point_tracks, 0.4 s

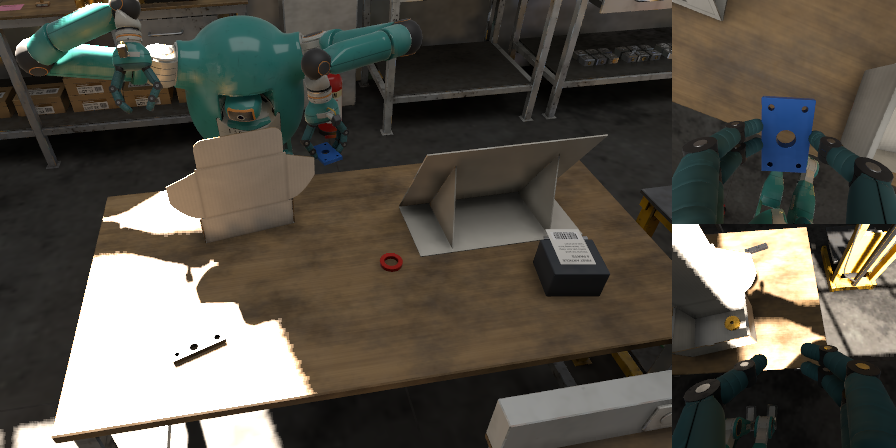R -485 -291 1310, 10 99 11, -99 11 -12, 36, tips 0 -27 145, 12 26 147, -12 26 147. L -25 -194 1400, 9 77 63, -88 36 -31, 49, tips 0 36 145, 12 -30 146, -12 -30 146. Base. Camera 902, 0 -75 -66
0: (130.5, 54.6, 1.297)
1: (149.2, 103.6, 1.314)
2: (125.7, 105.6, 1.307)
3: (0.000, -0.027, 0.145)
4: (0.012, 0.026, 0.147)
5: (-0.012, 0.026, 0.147)
10: (320.5, 107.4, 1.325)
11: (313.8, 153.1, 1.390)
12: (337.0, 144.9, 1.411)
13: (0.000, 0.036, 0.145)
14: (0.012, -0.030, 0.146)
15: (-0.012, -0.030, 0.146)
base: (0.000, 0.000, 0.000)

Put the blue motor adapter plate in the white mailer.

0: (130.4, 54.6, 1.297)
1: (149.3, 103.7, 1.314)
2: (125.7, 105.7, 1.307)
3: (0.000, -0.028, 0.145)
4: (0.012, 0.027, 0.147)
10: (282.4, 117.2, 1.298)
11: (280.4, 162.6, 1.365)
12: (300.0, 156.4, 1.379)
13: (0.000, 0.019, 0.142)
14: (0.012, -0.018, 0.144)
15: (-0.012, -0.019, 0.144)
